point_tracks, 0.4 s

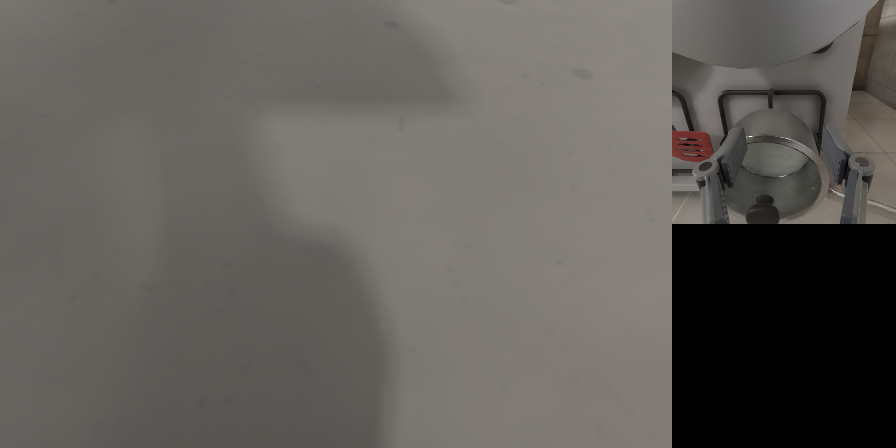R -183 262 731, 1 51 86, -98 -15 10, 70. Base. Camera 945, 0 -51 -86
0: (252.3, 313.0, 0.628)
1: (281.2, 327.2, 0.726)
2: (247.8, 320.6, 0.735)
base: (0.000, 0.000, 0.000)

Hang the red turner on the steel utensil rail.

0: (287.4, 303.2, 0.622)
1: (313.9, 319.0, 0.715)
2: (284.7, 323.8, 0.717)
